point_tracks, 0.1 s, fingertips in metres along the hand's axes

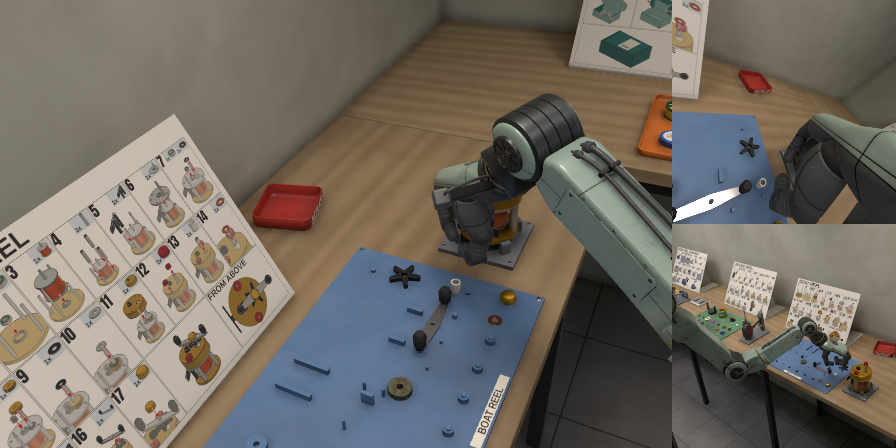R 168 32 882, 8 80 60, -26 -56 79, 9, tips 22 36 129, 24 77 131, 8 53 89, -13 49 80. Base. Camera 635, -8 -80 -60
0: (462.7, 171.7, 0.811)
1: (463.8, 253.2, 0.871)
2: (455.0, 240.4, 0.894)
3 thumb: (0.022, 0.036, 0.129)
4 index: (0.024, 0.077, 0.131)
5 middle: (0.008, 0.053, 0.089)
6 ring: (-0.013, 0.049, 0.080)
base: (0.000, 0.000, 0.000)

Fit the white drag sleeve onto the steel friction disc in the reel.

0: (460.4, 193.4, 0.828)
1: (461.1, 272.0, 0.888)
2: (452.1, 258.9, 0.911)
3 thumb: (0.022, 0.036, 0.128)
4 index: (0.024, 0.076, 0.131)
6 ring: (-0.014, 0.048, 0.080)
